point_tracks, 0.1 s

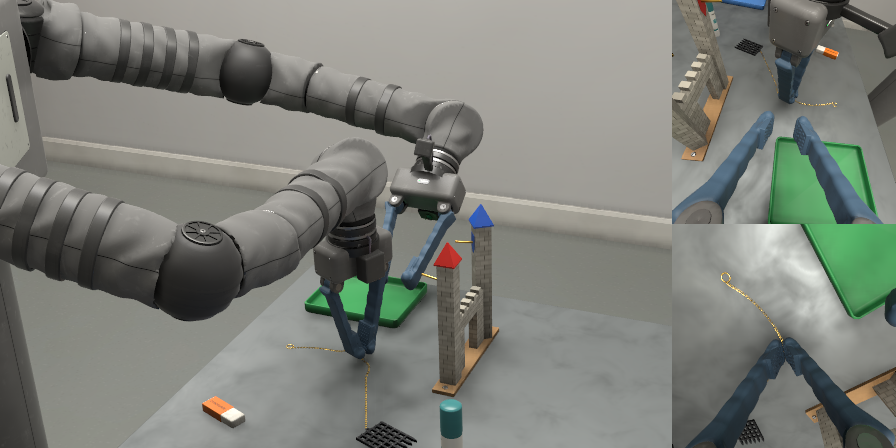R 32 163 1507, 7 90 42, 78 -31 54, 0. L 84 70 1563, -35 85 -39, -88 -15 46, 27. Camera 806, -6 -91 -42
0: (353.2, 265.2, 1.457)
1: (352.8, 347.1, 1.502)
2: (364.3, 341.6, 1.513)
10: (422.6, 200.7, 1.610)
11: (380.2, 270.3, 1.573)
12: (410.4, 276.0, 1.552)

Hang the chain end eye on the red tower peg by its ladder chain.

0: (353.4, 258.0, 1.440)
1: (351.4, 336.9, 1.495)
2: (363.8, 331.6, 1.504)
